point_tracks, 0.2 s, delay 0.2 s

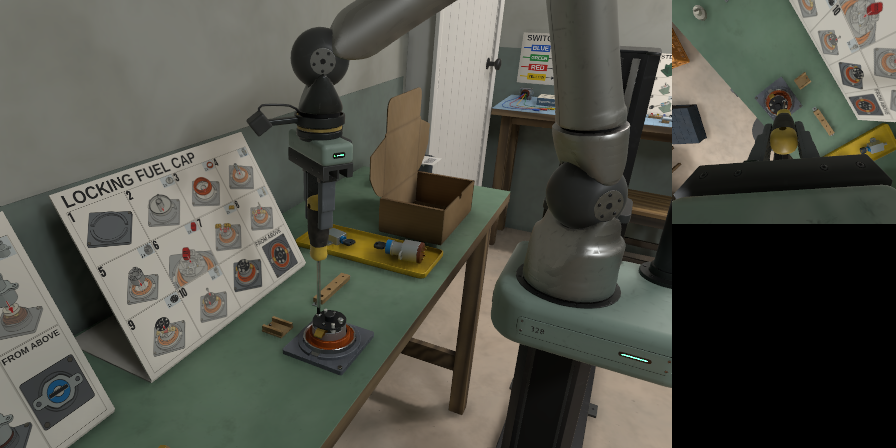R -26 -12 779, -2 92 40, -49 -36 80, 31. Base. Camera 1327, 1 -91 -40
0: (318.5, 134.7, 0.732)
1: (325.9, 220.7, 0.759)
2: (310.0, 208.8, 0.800)
base: (0.000, 0.000, 0.000)

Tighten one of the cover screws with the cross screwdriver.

0: (318.1, 131.4, 0.730)
1: (322.8, 213.5, 0.771)
2: (312.7, 210.0, 0.783)
